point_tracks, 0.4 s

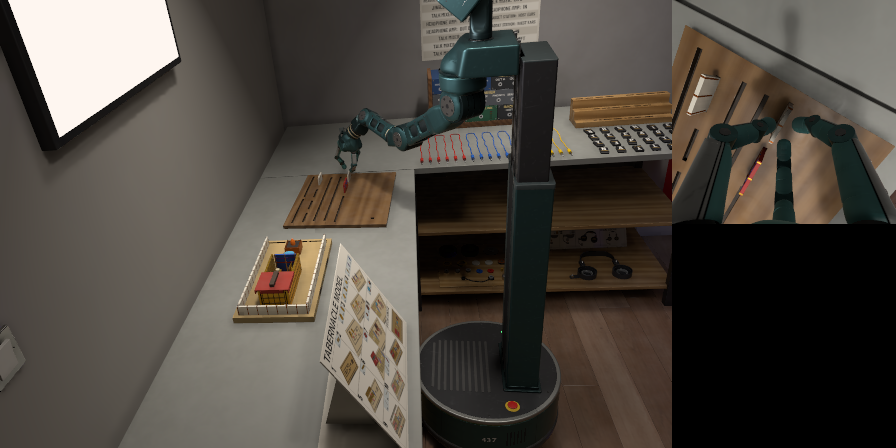R 56 -238 2315, 1 76 65, 98 11 -14, 23, tips 0 -20 152, 17 10 152, -18 10 153. Base. Camera 992, -11 -87 -48
0: (348.9, 140.4, 2.238)
1: (343.4, 164.8, 2.318)
2: (353.8, 165.8, 2.313)
3: (0.000, -0.020, 0.152)
4: (0.017, 0.010, 0.152)
5: (-0.018, 0.010, 0.153)
base: (0.000, 0.000, 0.000)

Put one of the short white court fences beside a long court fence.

0: (349.0, 141.5, 2.239)
1: (343.5, 165.8, 2.320)
2: (353.9, 166.7, 2.314)
4: (0.018, 0.010, 0.152)
5: (-0.017, 0.010, 0.153)
